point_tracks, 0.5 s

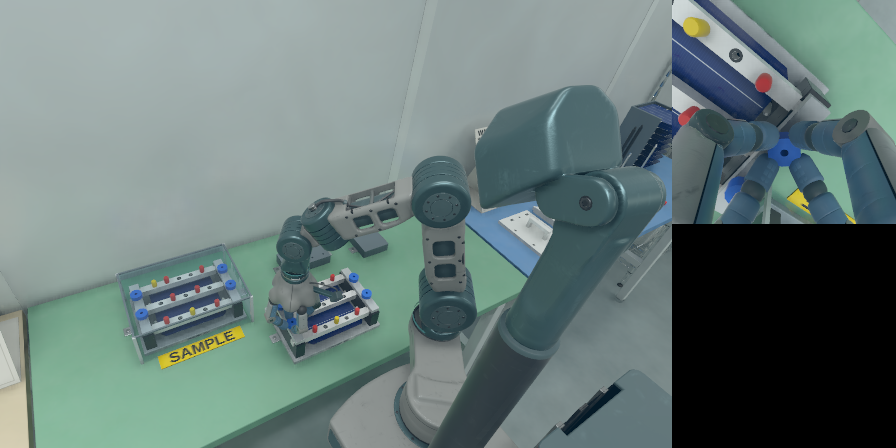R -102 228 1005, -10 76 64, -90 21 -39, 19, tips 0 -19 156, 19 0 157, 0 20 157, -19 0 157. Base. Camera 921, 10 -76 -64
0: (293.3, 285.8, 0.928)
1: (299.3, 317.4, 1.013)
2: (283.6, 322.4, 0.998)
3: (0.000, -0.019, 0.156)
4: (0.019, 0.000, 0.157)
5: (0.000, 0.020, 0.157)
6: (-0.019, 0.000, 0.157)
base: (0.000, 0.000, 0.000)

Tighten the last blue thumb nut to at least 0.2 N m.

0: (292.8, 285.3, 0.929)
1: (294.7, 322.6, 0.999)
2: (287.6, 316.3, 1.011)
3: (0.000, -0.001, 0.146)
4: (-0.013, 0.000, 0.137)
5: (0.000, -0.011, 0.137)
6: (0.011, 0.000, 0.138)
